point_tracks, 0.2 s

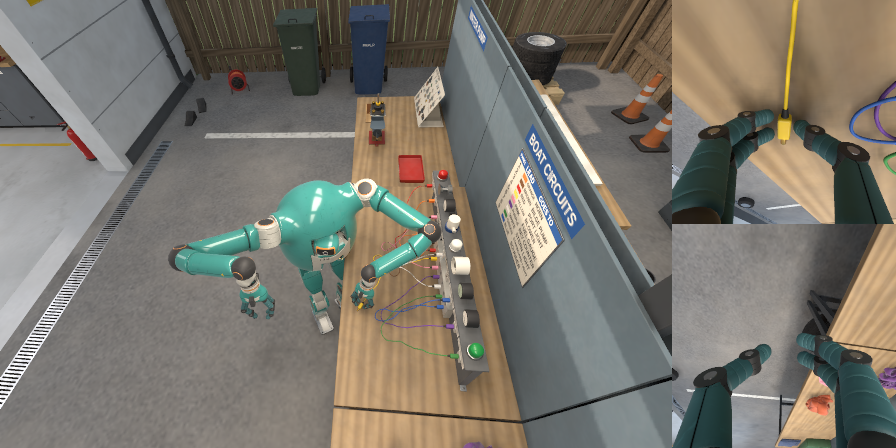R -264 318 1103, 8 78 62, 99 -14 5, 28, tips 0 -23 145, 12 22 147, -12 22 147. L 118 374 1455, -9 72 69, 81 46 -37, 21, tips 0 19 145, 12 -19 146, -12 -18 147. Base. Camera 2197, -7 -62 -78
0: (251.9, 291.2, 1.028)
1: (253.5, 314.0, 1.101)
2: (267.0, 311.9, 1.104)
3: (0.000, -0.023, 0.145)
4: (0.012, 0.022, 0.147)
5: (-0.012, 0.022, 0.147)
10: (364.2, 288.4, 1.372)
11: (363.9, 305.7, 1.447)
12: (356.6, 300.8, 1.462)
13: (0.000, 0.019, 0.145)
14: (0.012, -0.019, 0.146)
15: (-0.012, -0.018, 0.147)
base: (0.000, 0.000, 0.000)

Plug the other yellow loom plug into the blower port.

0: (251.9, 291.3, 1.027)
1: (253.5, 314.1, 1.101)
2: (267.0, 312.1, 1.103)
3: (0.000, -0.022, 0.146)
5: (-0.012, 0.023, 0.147)
10: (364.2, 288.8, 1.375)
11: (362.2, 304.9, 1.454)
12: (358.3, 302.3, 1.462)
13: (0.000, 0.014, 0.146)
14: (0.012, -0.015, 0.147)
15: (-0.012, -0.013, 0.147)
